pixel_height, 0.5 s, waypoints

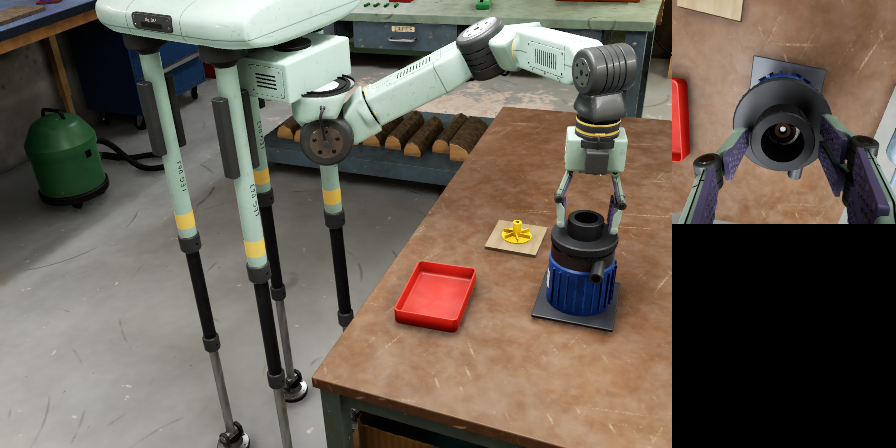R 359 582 974, 0 100 0, 97 0 -24, 66. Base. Camera 752, -4 50 87, 100 8 0

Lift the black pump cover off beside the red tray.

R586217170500584499500 B500500500
